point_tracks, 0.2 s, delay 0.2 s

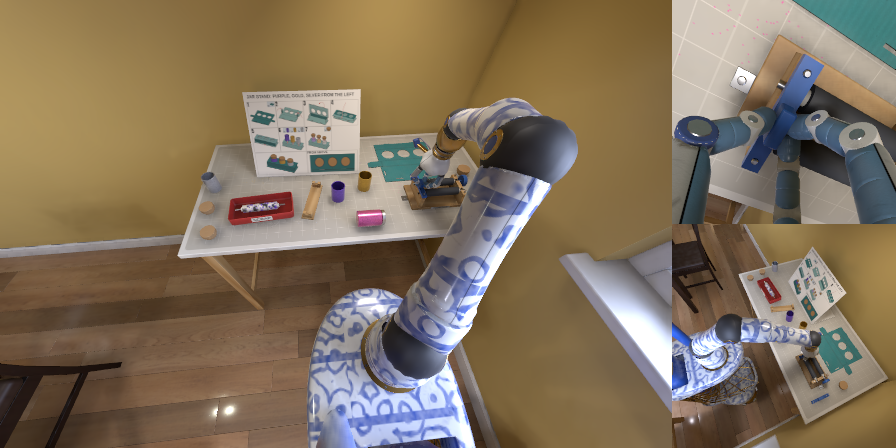R 306 -146 793, -3 42 91, 100 -7 7, 5, tips 0 -15 145, 5 7 143, -4 7 143. Base. Camera 643, 0 -58 -82
0: (436.4, 158.7, 0.685)
1: (418.0, 182.1, 0.793)
2: (424.9, 181.7, 0.794)
3: (0.000, -0.015, 0.145)
4: (0.005, 0.007, 0.143)
5: (-0.004, 0.007, 0.143)
base: (0.000, 0.000, 0.000)

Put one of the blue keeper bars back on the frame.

0: (436.4, 158.8, 0.685)
1: (417.3, 182.2, 0.792)
2: (425.6, 181.7, 0.795)
3: (0.000, -0.017, 0.146)
4: (0.008, 0.008, 0.144)
5: (-0.008, 0.009, 0.143)
